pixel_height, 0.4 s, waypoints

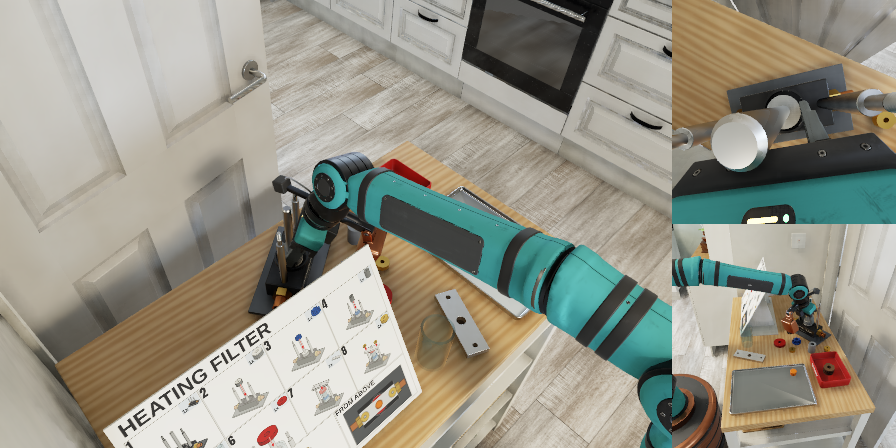R -83 816 653, -43 90 8, 19 0 98, 43. Camera 893, 0 75 66, 100 0 0

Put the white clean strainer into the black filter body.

R292249076500500500513
